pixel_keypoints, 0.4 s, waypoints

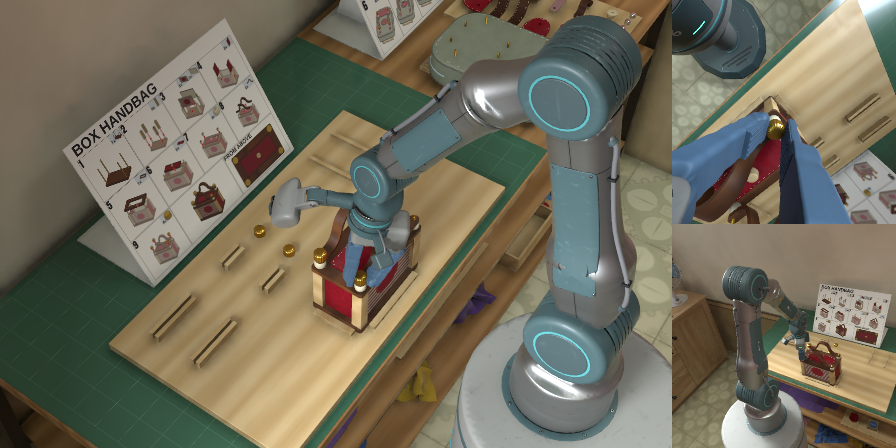R 29 82 1557, -16 64 76, -99 -13 -10, 20. Camera 1404, 0 -65 -76

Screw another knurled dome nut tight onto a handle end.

R529509497523576499515563506
